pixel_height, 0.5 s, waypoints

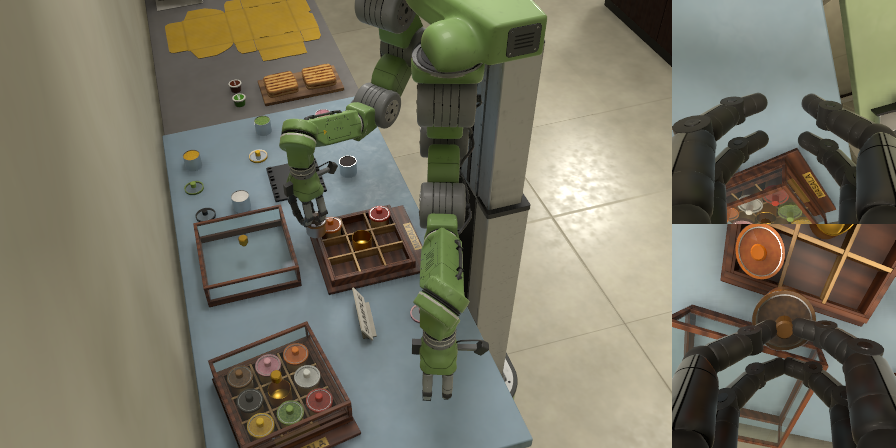R -152 1263 1312, -1 100 1, 56 1 -83, 9, tips 18 -11 145, 18 13 146, -18 4 142, -18 -5 142. L 113 1251 814, 0 100 0, -10 0 -99, 28, tips 19 22 147, 18 -22 147, -18 -21 147, -18 21 147. Base. Camera 1408, -5 70 71, 100 7 0

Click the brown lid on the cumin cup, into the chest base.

R334236145499500499491t501530482i499456469m500467476r500533476 L436383157500500500499i500500500m500500500r500500500 B500500500
